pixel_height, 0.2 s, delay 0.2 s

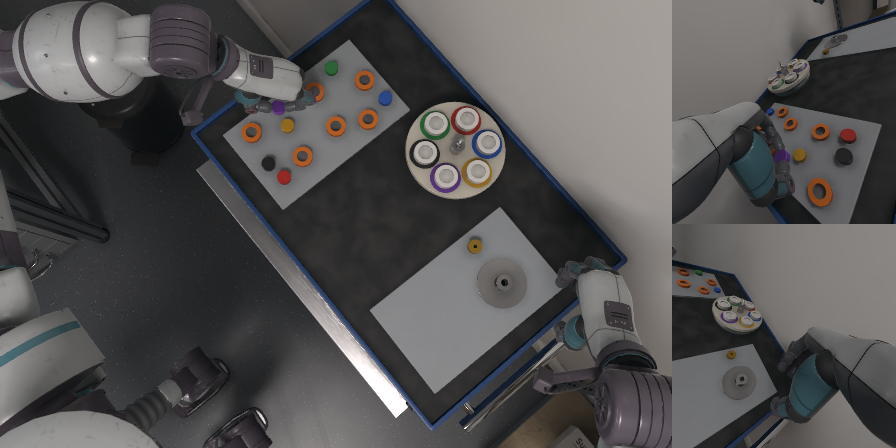R 345 885 25, 0 100 1, 27 -1 96, 46, tips 21 25 153, 34 92 155, 9 91 155. L -101 990 377, 0 100 0, -100 0 -9, 7, tips 24 -37 132, 26 -76 135, 8 -54 81. Base. Camera 1042, 0 99 17, 100 0 0

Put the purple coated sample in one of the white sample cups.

R567305155500500500501t500500500i500500500m500500500 L327121074500500500493t501487495i502514493m500499498 B500500500
